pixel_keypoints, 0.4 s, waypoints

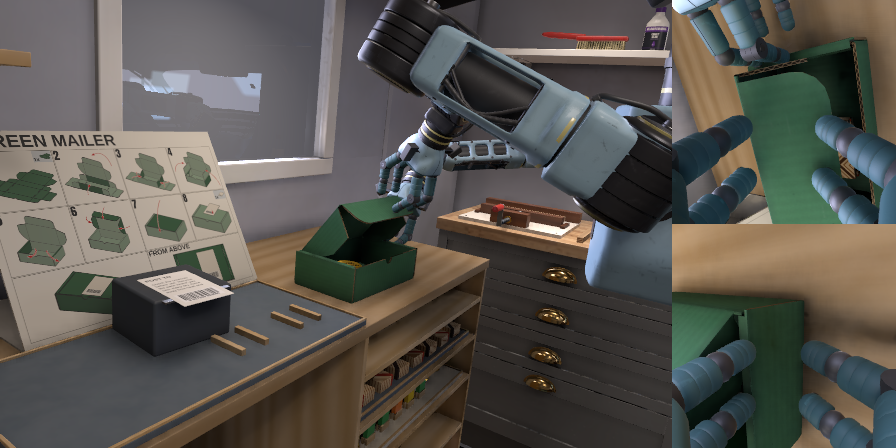R 107 33 1160, -49 84 -25, 44 48 76, 26, tips 19 -24 131, 19 18 129, -19 17 129, -19 -26 130. L 118 -54 1023, -39 71 59, 47 70 -53, 36, tips 19 26 131, 19 -26 131, -19 -25 131, -19 26 132. Base. Camera 1226, 8 -97 -22

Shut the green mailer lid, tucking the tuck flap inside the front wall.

R573457500543517499553532503t500501500i500504501m500503501r500502500 L591396506564479507548452499i500499500m500500500r500501501 B500500500
